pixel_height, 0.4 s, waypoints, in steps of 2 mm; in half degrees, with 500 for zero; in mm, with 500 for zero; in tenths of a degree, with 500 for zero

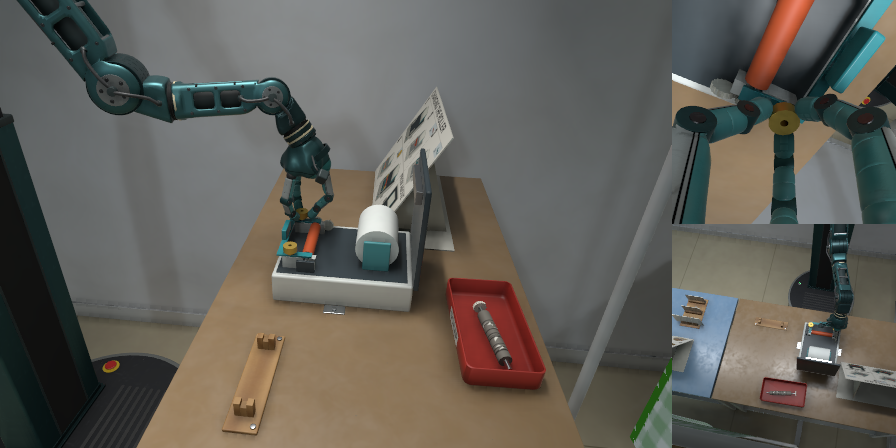R -59 464 859, -8 100 1, -99 -8 14, 22, tips 0 -20 152, 17 10 152, -17 10 152. Base. Camera 1353, 1 50 87, 100 -2 0

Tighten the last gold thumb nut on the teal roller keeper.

R301210445500528500483t500506498i492495497m509495496 B500500500
